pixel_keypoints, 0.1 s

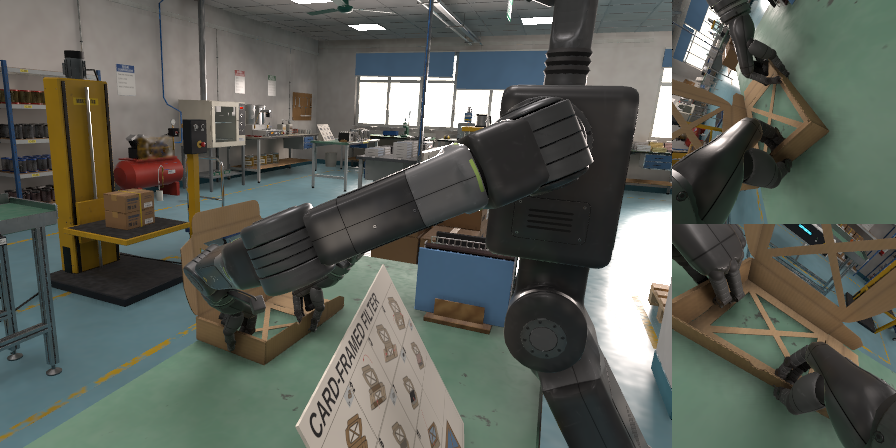R -61 236 1103, 3 100 7, -87 -1 49, 0, tips 16 38 124, 26 48 123, 5 49 122, -10 44 56, -22 42 51. L -214 251 980, -28 92 29, -47 14 -87, 1, tips 15 -45 122, 23 -61 123, 6 -61 123, -10 -42 56, -22 -42 51. Base. Camera 502, 4 -97 -23

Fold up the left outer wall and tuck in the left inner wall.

R471580502477656501470654501t505536481i494489494m500489494r500500500l501500500 L414601513396679508401677502t505473483i498508497m499511494r500500500l500500500 B500500500
